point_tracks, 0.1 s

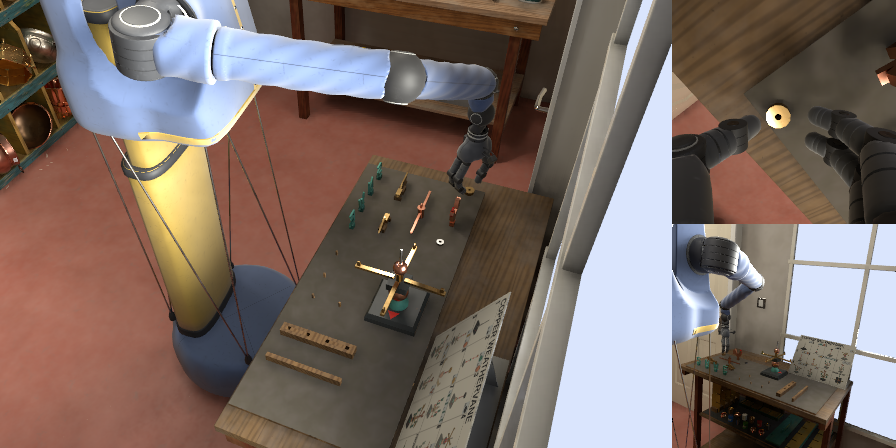R 419 -133 2000, 2 70 71, -87 36 -33, 48, tips 0 -36 176, 15 34 178, -15 34 178. Base. Camera 1413, -3 -70 -72
0: (473.4, 151.0, 1.914)
1: (477.0, 177.1, 2.011)
2: (459.5, 184.5, 1.989)
3: (0.000, -0.036, 0.176)
4: (0.015, 0.034, 0.178)
5: (-0.015, 0.034, 0.178)
base: (0.000, 0.000, 0.000)

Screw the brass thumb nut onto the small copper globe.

0: (474.4, 155.5, 1.932)
1: (477.9, 181.2, 2.029)
2: (460.5, 188.5, 2.007)
5: (-0.015, 0.035, 0.178)
